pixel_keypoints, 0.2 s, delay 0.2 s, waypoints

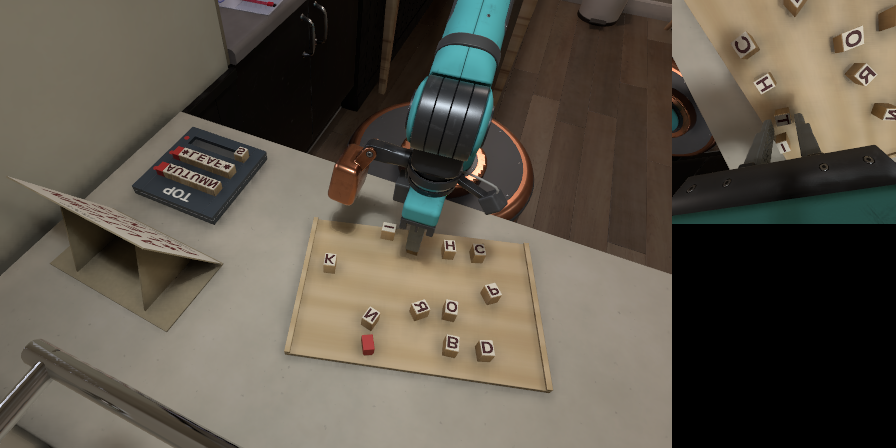R 126 16 666, -2 62 79, -36 73 -58, 30. Camera 1363, 2 -61 -79

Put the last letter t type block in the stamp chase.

R592444519582505516574539517
